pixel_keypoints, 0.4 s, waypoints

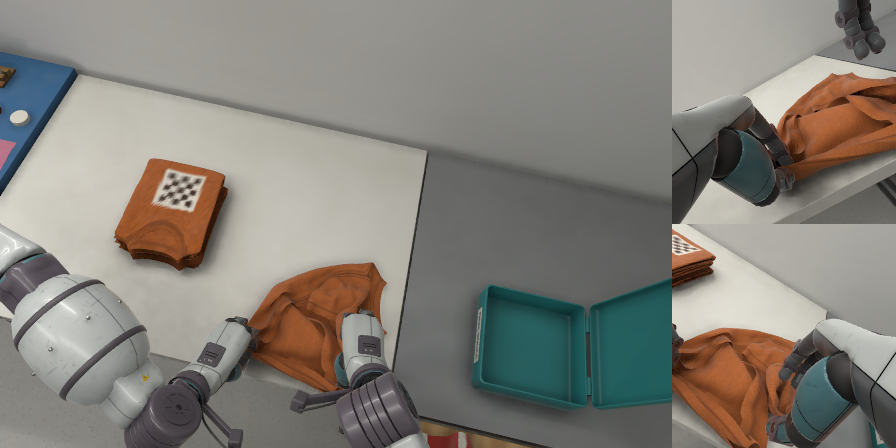R 19 228 876, -15 43 89, 17 -87 46, 50, tips 21 23 153, 30 93 154, 6 93 154. L -170 241 944, 10 29 95, -26 93 -25, 0, tips 23 -53 150, 29 -72 154, 6 -69 153. Base. Camera 986, 7 -47 -88

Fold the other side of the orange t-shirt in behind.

R523667503506724501514661504t500500500i500500500m500501500 L390684501408697501411681501t501483493i500516494m500503499 B500500500
